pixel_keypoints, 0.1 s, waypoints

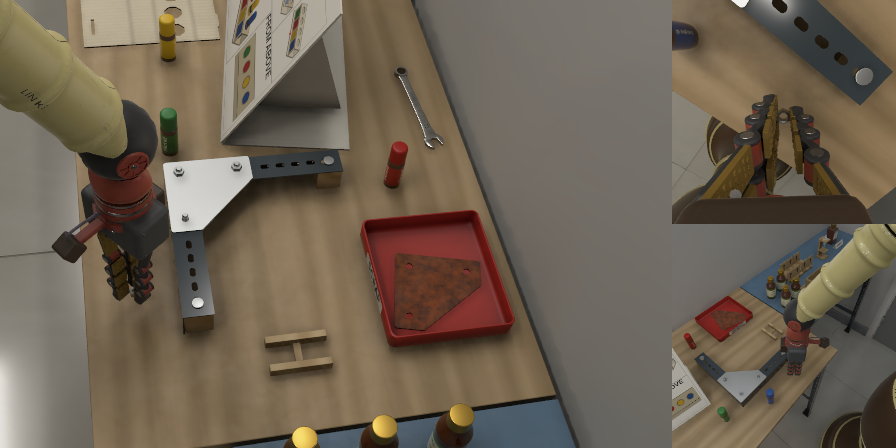R -252 77 1195, -10 59 80, 78 55 -30, 11. Camera 1079, 11 -59 -80

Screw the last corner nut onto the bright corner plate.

R299470485297556482312558491
